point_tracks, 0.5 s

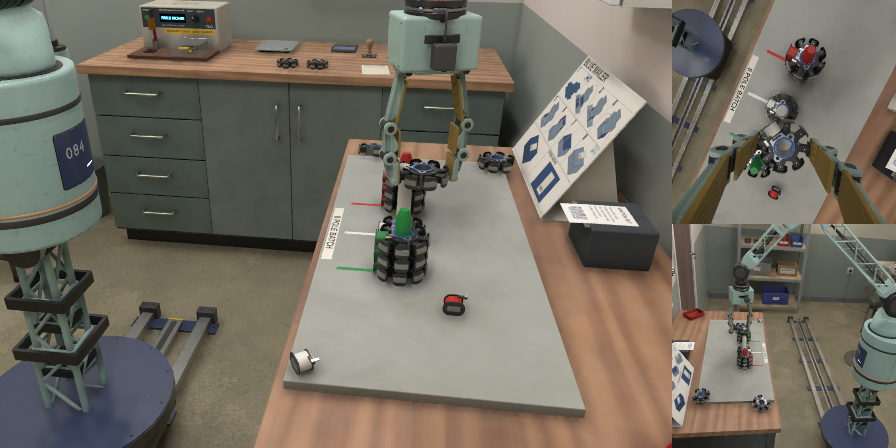R 143 -93 962, 0 89 45, 98 -8 16, 86. Base. Camera 1384, 1 -89 -46
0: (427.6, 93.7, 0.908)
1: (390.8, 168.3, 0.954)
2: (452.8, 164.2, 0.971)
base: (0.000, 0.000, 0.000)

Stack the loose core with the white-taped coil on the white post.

0: (411.0, 90.2, 0.952)
1: (385.3, 165.7, 0.982)
2: (426.1, 153.3, 1.035)
